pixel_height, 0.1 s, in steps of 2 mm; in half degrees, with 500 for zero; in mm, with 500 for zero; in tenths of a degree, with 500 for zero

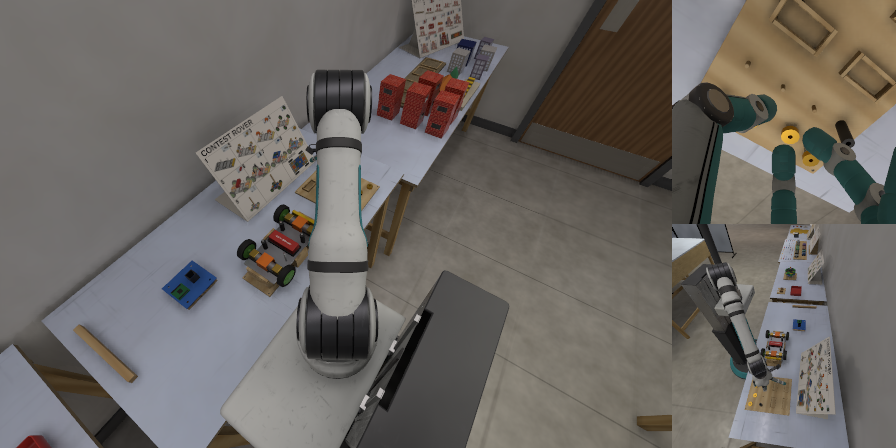R 9 754 770, 0 100 0, 78 0 63, 28, tips 0 -22 147, 113 -37 129, 13 18 146, -13 18 147, -111 -36 131. Base. Camera 1735, 0 81 59, 100 0 0

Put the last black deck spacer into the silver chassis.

R346171480500485500499t500500500i500500500m500500500r500500499l498499498 B500500500
